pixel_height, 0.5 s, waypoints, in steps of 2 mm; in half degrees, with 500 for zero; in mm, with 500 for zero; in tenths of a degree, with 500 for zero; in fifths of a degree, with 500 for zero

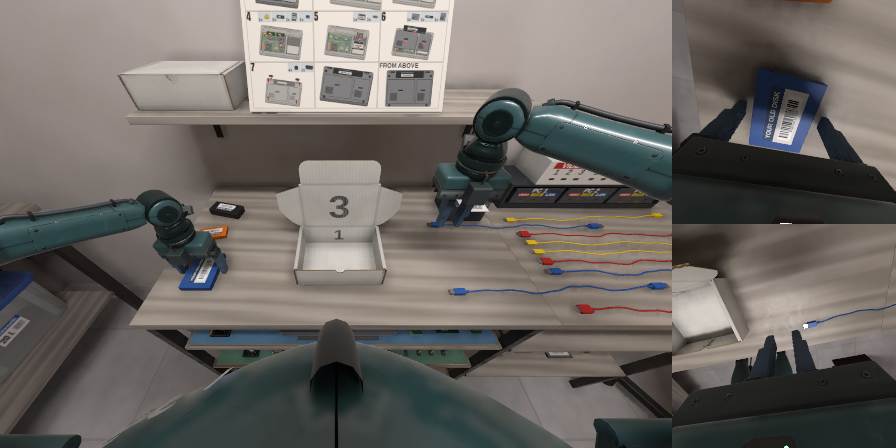R 237 326 338, 0 100 1, 100 0 0, 23. L -350 501 335, 0 100 -1, 100 0 0, 99. Base. Head 0 45. Camera 1318, 0 71 71, 100 0 0

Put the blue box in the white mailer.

R448219496 L203268407500500500489 E500500
